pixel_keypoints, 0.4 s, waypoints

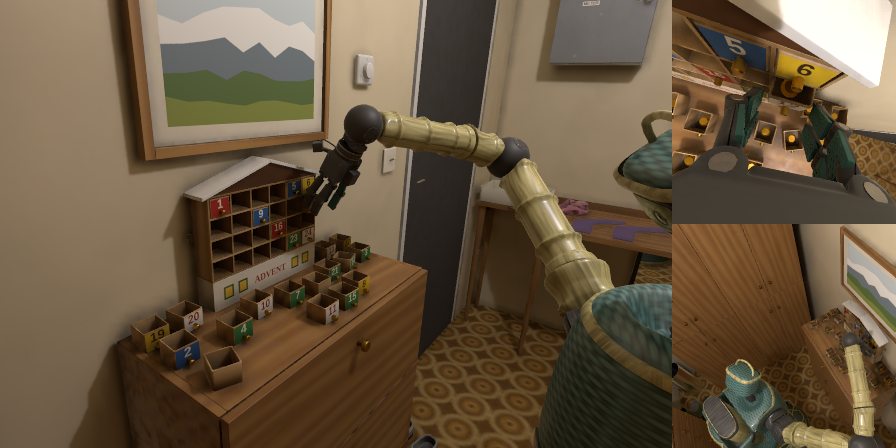R -39 -55 1028, -43 71 55, 59 -24 77, 61. Camera 468, 3 -95 -32

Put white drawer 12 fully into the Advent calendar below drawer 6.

R510414492
